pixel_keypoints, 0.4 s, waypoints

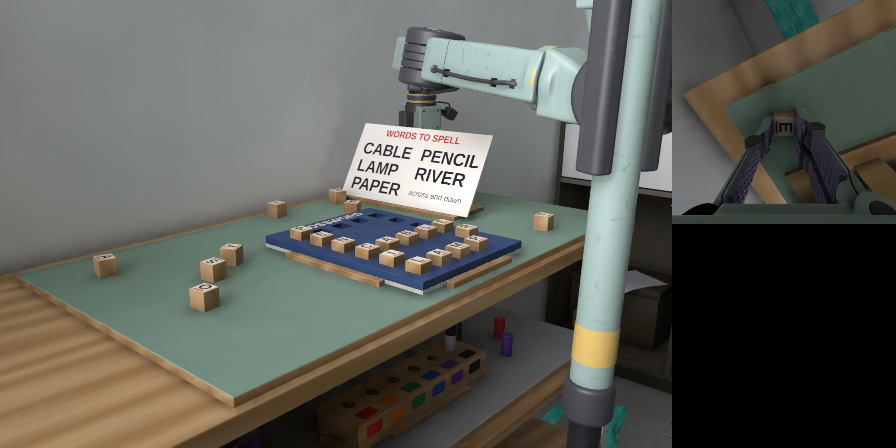R 184 -114 1502, 0 97 26, 37 24 -90, 25. Base. Camera 335, -1 -96 -27

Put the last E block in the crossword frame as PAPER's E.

R581234446577321446582323449 B500500500
